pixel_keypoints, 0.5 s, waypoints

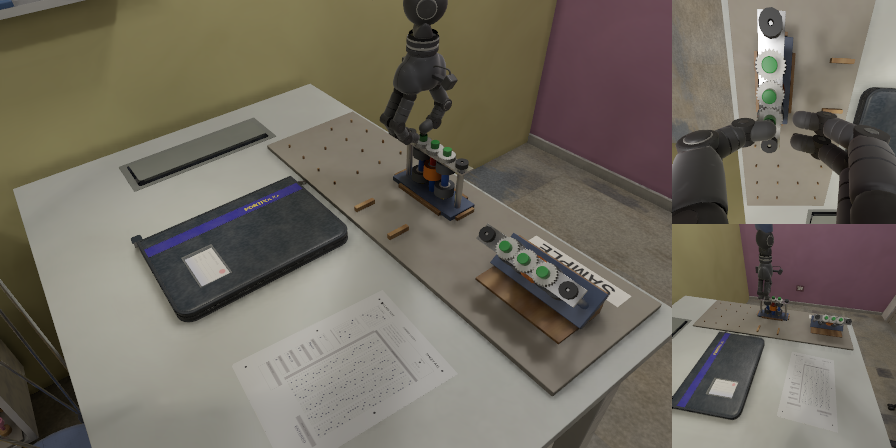R 168 -185 1049, 5 77 64, -83 38 -40, 17, tips 0 -21 158, 15 19 161, -15 19 160. Base. Camera 705, -7 -76 -65

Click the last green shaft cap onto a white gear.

R581298512584374510573382513t500500501i500500500m500500500
